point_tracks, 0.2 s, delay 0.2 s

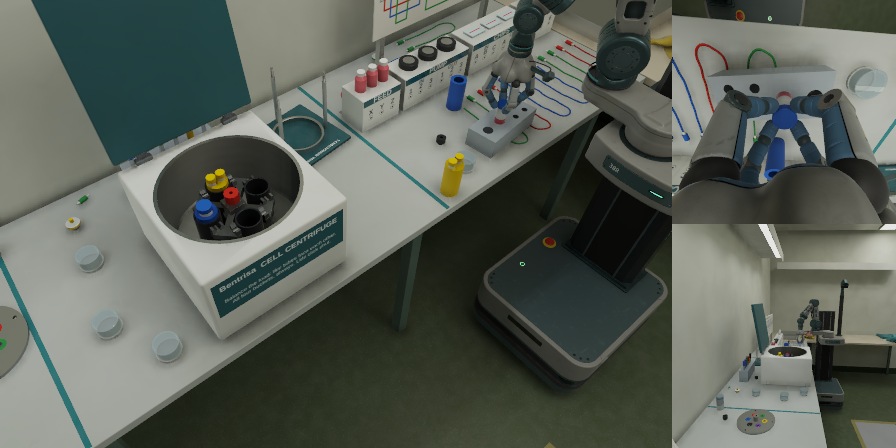R 466 -334 1478, 1 64 77, -100 -3 4, 29, tips 0 -23 157, 24 0 157, 0 25 157, -24 0 157. Base. Camera 1053, -1 -64 -77
0: (514.3, 64.3, 1.386)
1: (512.6, 102.2, 1.477)
2: (494.7, 101.8, 1.479)
3: (0.000, -0.023, 0.157)
4: (0.024, 0.000, 0.157)
5: (0.000, 0.025, 0.157)
6: (-0.024, 0.000, 0.157)
base: (0.000, 0.000, 0.000)

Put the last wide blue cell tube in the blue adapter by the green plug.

0: (520.2, 42.6, 1.338)
1: (515.3, 83.0, 1.430)
2: (502.3, 82.8, 1.432)
3: (0.000, -0.013, 0.153)
4: (0.010, 0.000, 0.151)
5: (0.000, 0.009, 0.150)
6: (-0.011, 0.000, 0.151)
